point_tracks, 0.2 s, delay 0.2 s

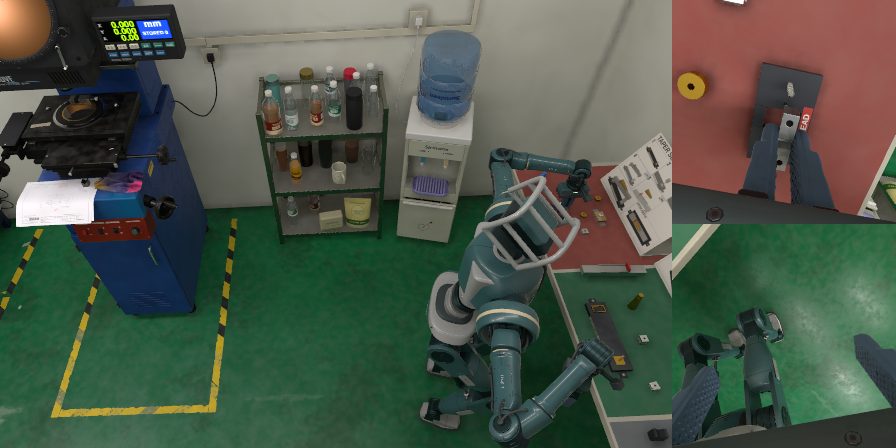R 675 462 1462, 3 63 78, -45 70 -55, 110. L 947 -75 2097, 3 64 77, -100 3 1, 11. Base. Camera 1654, -3 -64 -77
0: (583.8, 366.2, 1.369)
1: (573.5, 364.0, 1.498)
2: (564.9, 403.7, 1.426)
10: (573.8, 184.6, 2.005)
11: (560.3, 205.0, 2.097)
12: (567.9, 204.8, 2.097)
base: (0.000, 0.000, 0.000)

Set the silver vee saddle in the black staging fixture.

10: (573.0, 186.1, 2.013)
11: (560.9, 206.4, 2.105)
12: (565.8, 206.2, 2.105)
